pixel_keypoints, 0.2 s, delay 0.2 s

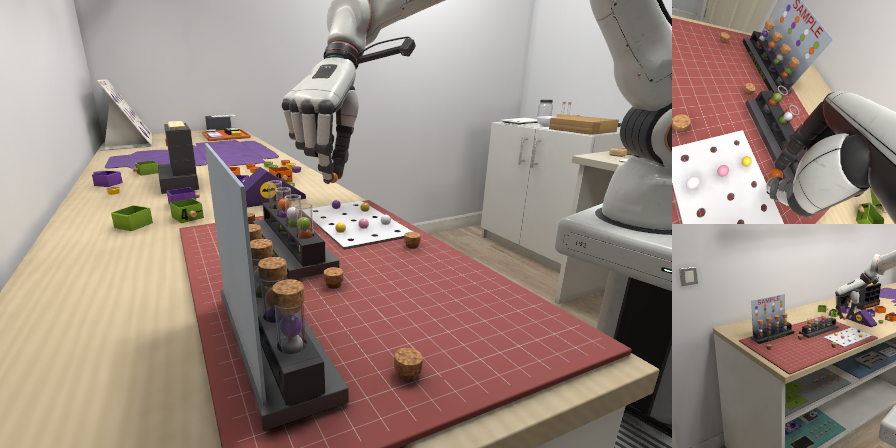R -7 -96 736, 2 94 33, -49 30 -82, 3, tips 21 48 177, 23 81 178, 10 63 90, -14 60 80, -31 59 73. Camera 277, -2 -94 -35

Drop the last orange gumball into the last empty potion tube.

R444290446451401446445402451t501511497i502490496m500500500r500502499l501499500
